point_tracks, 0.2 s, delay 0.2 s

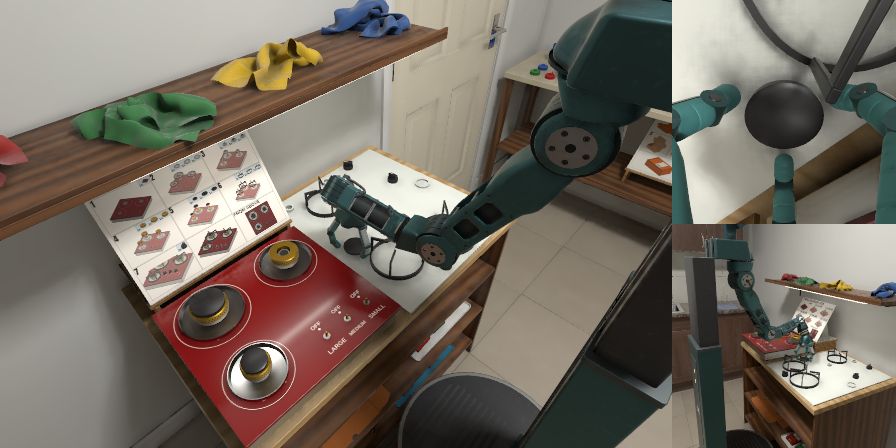R 52 55 1134, 5 74 67, -53 59 -61, 77, tips 0 -47 153, 41 24 153, -40 23 153. Base. Camera 834, -6 -74 -67
0: (352.5, 210.0, 1.054)
1: (361.8, 232.0, 1.164)
2: (344.7, 253.3, 1.104)
3: (0.000, -0.047, 0.153)
4: (0.041, 0.024, 0.153)
5: (-0.040, 0.023, 0.153)
base: (0.000, 0.000, 0.000)

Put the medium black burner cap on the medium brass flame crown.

0: (352.8, 211.7, 1.058)
1: (362.0, 233.4, 1.169)
2: (344.9, 254.8, 1.109)
4: (0.041, 0.023, 0.153)
5: (-0.041, 0.023, 0.153)
